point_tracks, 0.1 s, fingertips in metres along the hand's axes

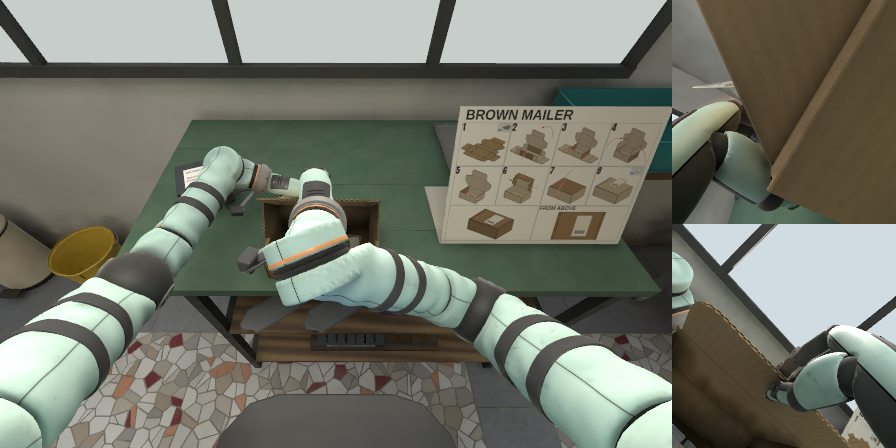R -31 -37 455, 2 14 99, 1 -99 14, 0, tips 12 36 104, 17 45 105, 1 46 104. L -65 -45 695, 45 41 79, -89 13 44, 36, tips 12 -15 104, 18 -64 105, 3 -64 105. Base. Head 0 47. Camera 1408, 0 -62 -79
0: (306.8, 177.5, 0.336)
1: (315.5, 206.1, 0.454)
2: (315.7, 193.7, 0.456)
3 thumb: (0.012, 0.036, 0.104)
4 index: (0.017, 0.045, 0.105)
5 middle: (0.001, 0.046, 0.104)
10: (277.8, 177.6, 0.600)
11: (298.4, 206.1, 0.707)
12: (318.1, 202.4, 0.682)
13 thumb: (0.012, -0.015, 0.104)
14 index: (0.018, -0.064, 0.105)
15 middle: (0.003, -0.064, 0.105)
base: (0.000, 0.000, 0.000)
head: (0.002, 0.822)

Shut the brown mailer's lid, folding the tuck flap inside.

0: (307.8, 182.3, 0.336)
1: (315.5, 207.6, 0.454)
2: (315.7, 195.1, 0.457)
3 thumb: (0.019, 0.074, 0.078)
4 index: (0.016, 0.019, 0.089)
5 middle: (0.005, 0.033, 0.097)
10: (277.9, 177.6, 0.600)
11: (298.5, 206.0, 0.707)
12: (318.1, 202.3, 0.683)
13 thumb: (0.013, -0.015, 0.104)
head: (0.000, 0.821)
